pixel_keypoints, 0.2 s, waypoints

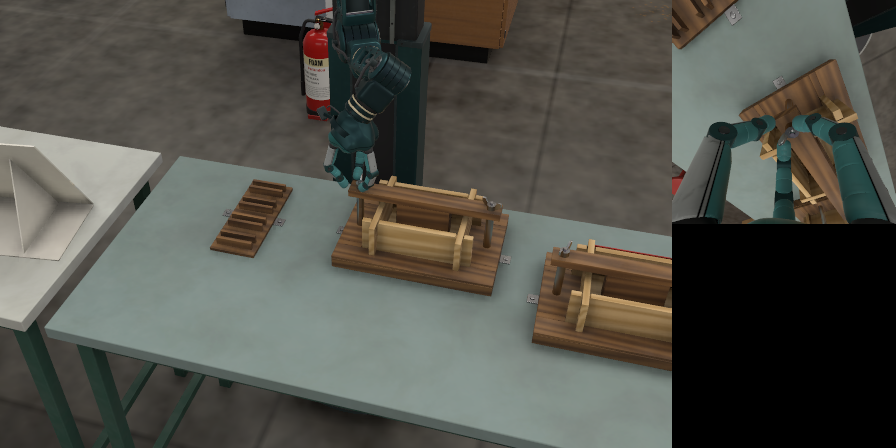R 38 -91 1648, 3 77 64, 98 -16 15, 26, tips 0 -21 153, 18 10 152, -20 12 153. Base. Camera 1133, -3 -77 -64

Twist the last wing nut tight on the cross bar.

R517358500508434501527430500t500499499i506503502m512493495 B499500500
